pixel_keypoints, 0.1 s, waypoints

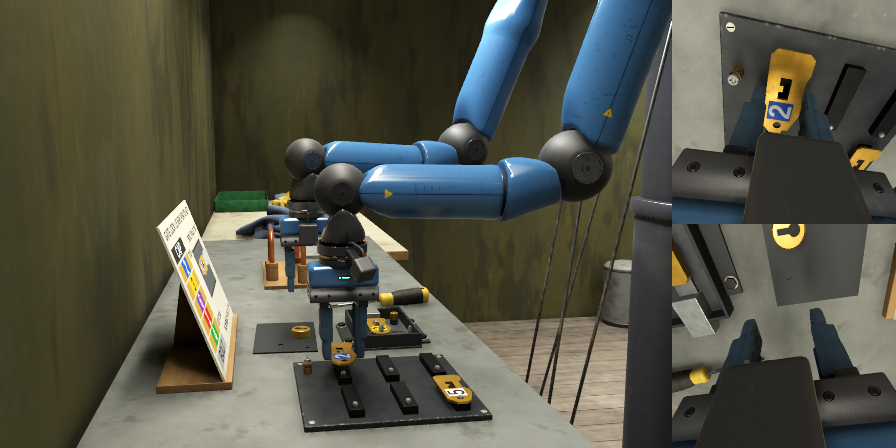R -51 108 1202, 1 99 15, -99 3 -11, 50. L 10 175 939, 1 99 14, 99 -3 12, 35. Base. Camera 356, -1 -99 -14

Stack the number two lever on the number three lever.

R471489501490586501452588501 L510538536518659533505660537 B500500500
